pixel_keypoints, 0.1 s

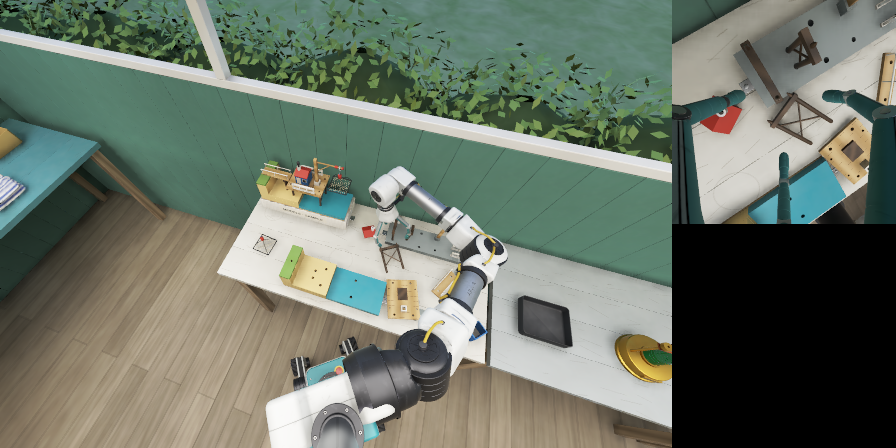R 231 44 1126, 25 55 80, 19 78 -59, 115, tips 0 -64 200, 55 32 200, -55 32 200. Base. Camera 1103, 0 -51 -86

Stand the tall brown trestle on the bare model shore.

R549497546547500543555541541t500500500i500500500m500500500
